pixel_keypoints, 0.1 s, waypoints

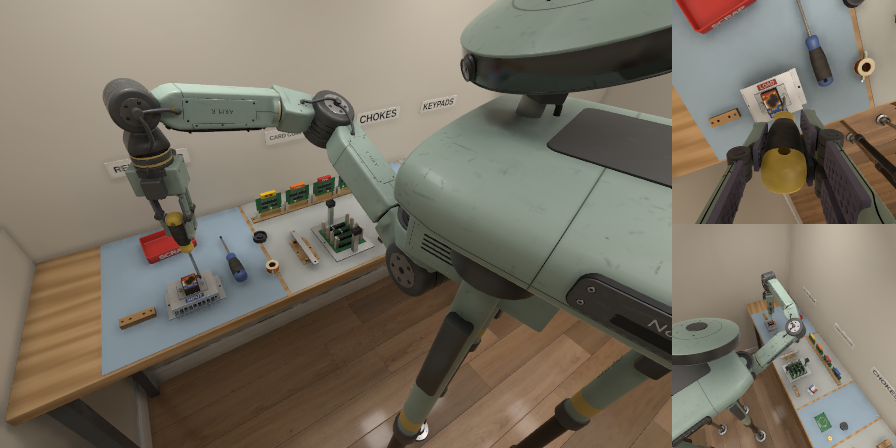R -322 5 636, -2 77 64, 99 -8 14, 31. Base. Camera 637, 3 -77 -64

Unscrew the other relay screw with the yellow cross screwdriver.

R325432507340505514349507498 B500500500
